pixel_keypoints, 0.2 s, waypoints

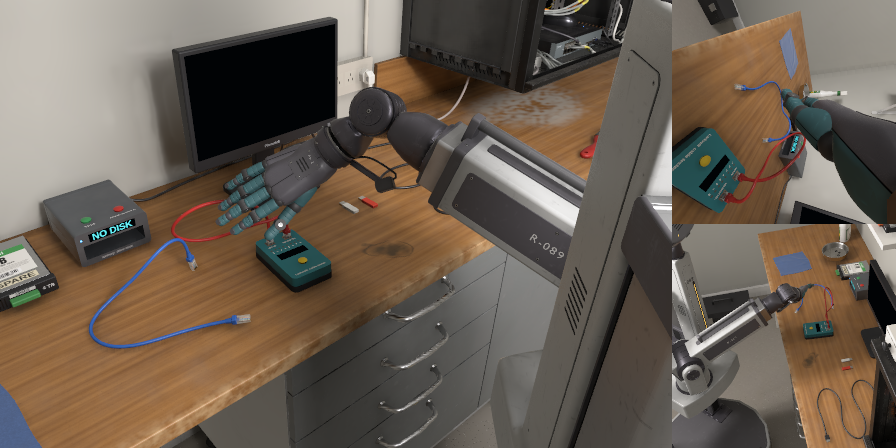R -91 -23 943, -35 40 85, -80 35 -50, 26, tips 59 102 75, 26 136 97, 4 148 99, -17 134 101, -40 114 88. Camera 636, 0 -84 -54

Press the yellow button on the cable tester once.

R464424501451472498434483505t497488508i493468520m499462519r500484507l497497502
